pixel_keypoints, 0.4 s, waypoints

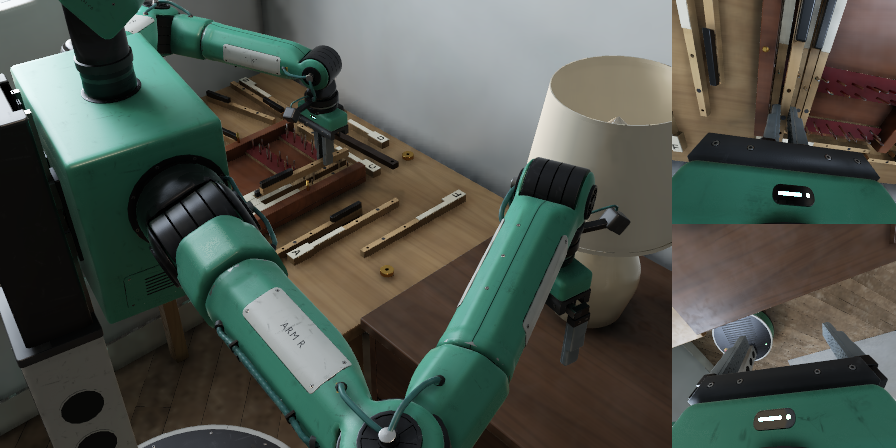R 258 130 1063, 5 79 61, 49 51 -71, 110. L -24 -143 1767, 4 80 60, -63 -45 63, 11. Base. Camera 1824, -5 -79 -61

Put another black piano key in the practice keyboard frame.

L486325499485396497491402501 B500500500
